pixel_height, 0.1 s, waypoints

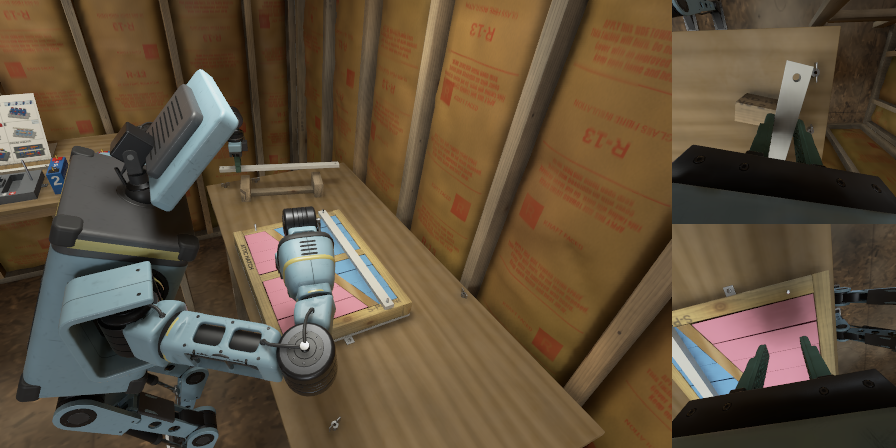R -63 701 671, 0 100 0, -91 0 -41, 44. L -370 734 1371, 0 100 0, -16 0 99, 27. Base. Camera 843, 2 59 81, 100 -4 0

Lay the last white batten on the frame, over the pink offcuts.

R300288142500499499500 L238166109500499500491 B500500500
